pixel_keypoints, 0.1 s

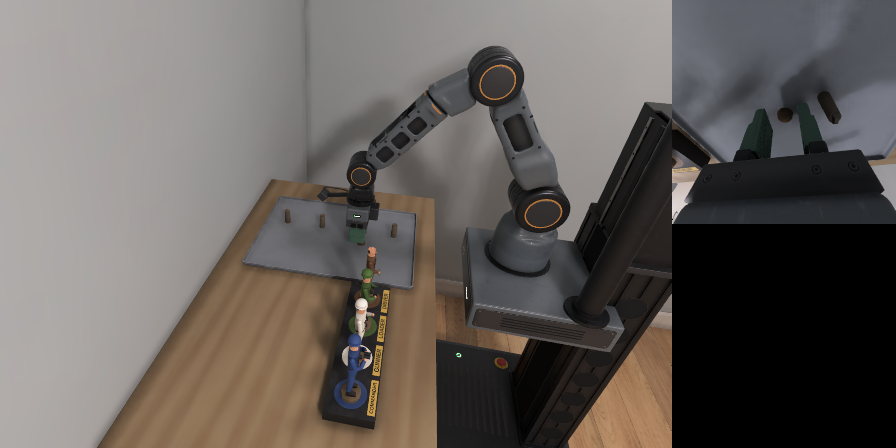R 58 24 1084, -3 81 58, 19 -57 80, 34. Base. Camera 683, 3 -81 -58

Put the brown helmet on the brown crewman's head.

R524457503 B500500500
